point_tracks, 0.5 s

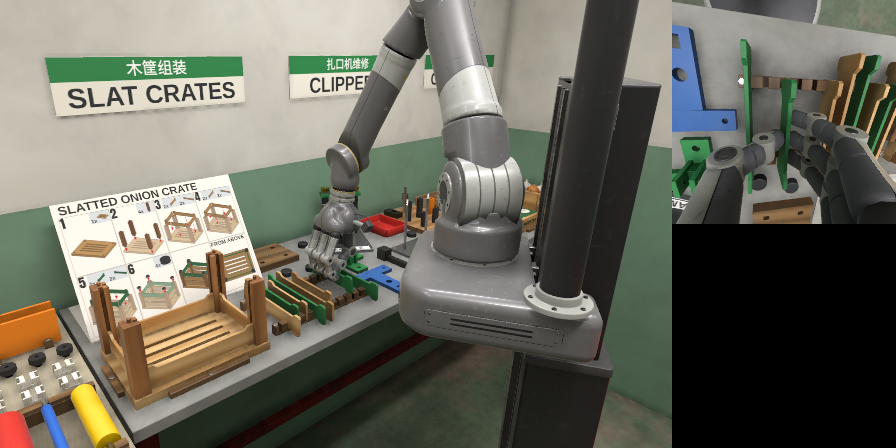R -10 112 1173, -13 96 26, -74 8 -67, 1, tips 0 -11 175, 30 14 177, 0 14 178, -30 13 178. Base. Camera 570, 0 -94 -34
0: (337.6, 222.0, 1.142)
1: (334.3, 267.4, 1.180)
2: (327.9, 268.6, 1.166)
3: (0.000, -0.011, 0.175)
4: (0.030, 0.014, 0.177)
5: (0.000, 0.014, 0.178)
6: (-0.030, 0.013, 0.178)
base: (0.000, 0.000, 0.000)

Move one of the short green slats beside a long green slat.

0: (337.8, 224.7, 1.145)
1: (334.3, 270.0, 1.182)
2: (328.4, 271.1, 1.169)
3: (0.000, 0.001, 0.169)
4: (0.030, 0.008, 0.175)
5: (0.000, 0.008, 0.175)
6: (-0.030, 0.008, 0.175)
